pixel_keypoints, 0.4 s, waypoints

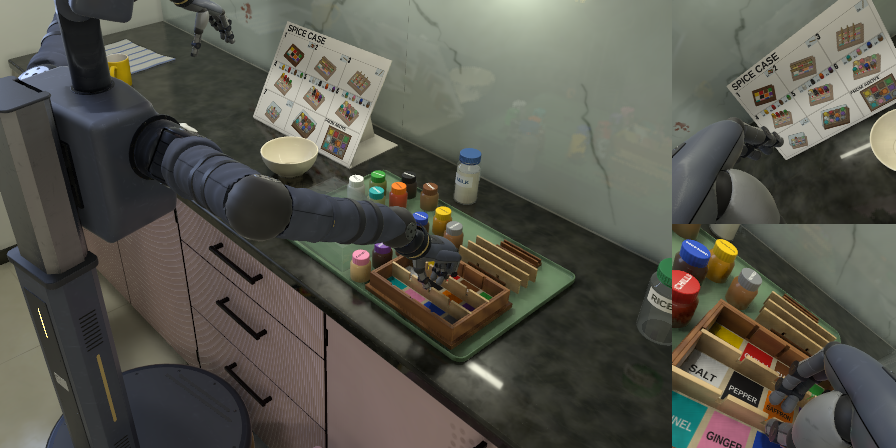R 191 111 1408, 6 79 61, 81 -40 44, 12, tips 15 33 125, 23 60 126, 6 60 125, -10 41 60, -22 40 54. L -301 -437 1732, 0 82 57, -64 44 -63, 96, tips 15 12 123, 21 -106 124, 4 -106 125, -13 -107 122, -28 -104 102. Base. Camera 960, 0 -82 -57

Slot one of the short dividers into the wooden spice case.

R655463545642540539655529542t500500500i500500500m500500500r500499506l501499505 L372159500 B500500500
